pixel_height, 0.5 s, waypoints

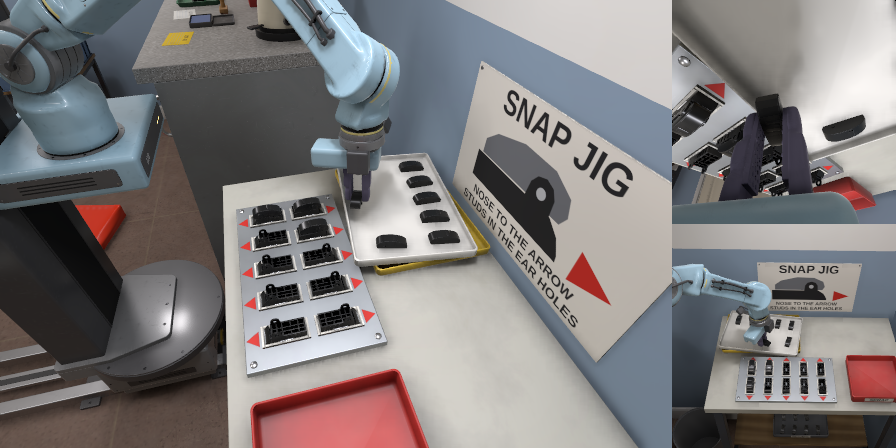R 36 379 489, 3 100 -8, 98 -5 -22, 16. Camera 442, -1 68 74, 100 2 0

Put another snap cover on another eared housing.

R345206063491406510484
